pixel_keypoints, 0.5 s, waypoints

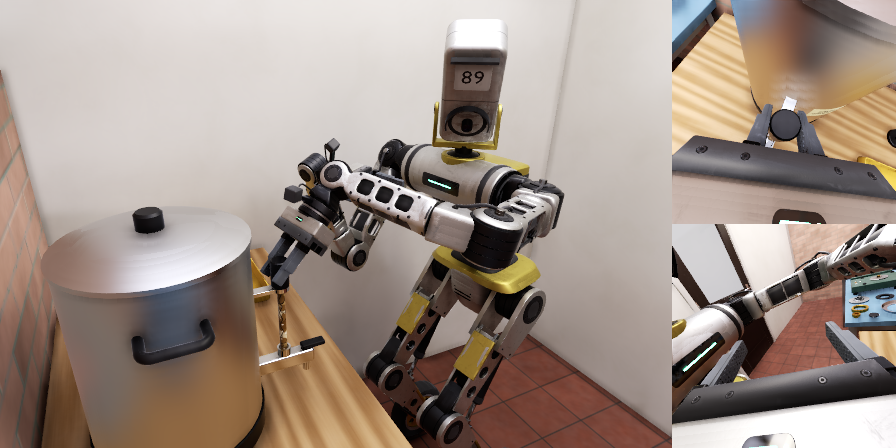R 105 -70 1056, 77 31 -55, -64 36 -68, 110. L -113 90 869, -56 82 -10, -60 -32 73, 33. Base. Camera 702, 0 -92 -40

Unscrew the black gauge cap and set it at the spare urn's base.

R504430500 L446483528424574471460574514 B500500500
